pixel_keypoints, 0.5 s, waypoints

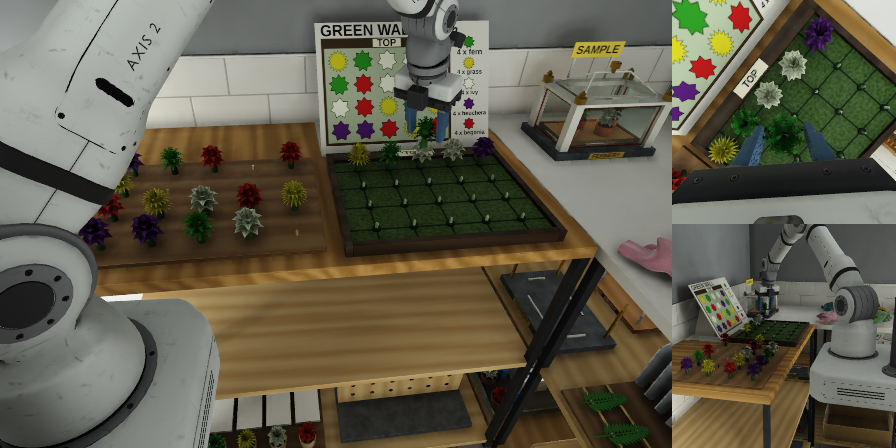R 176 -182 813, 14 63 76, 79 39 -47, 52. Base. Camera 499, 2 -78 -62

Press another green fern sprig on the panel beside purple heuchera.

R676293530651365523680377530
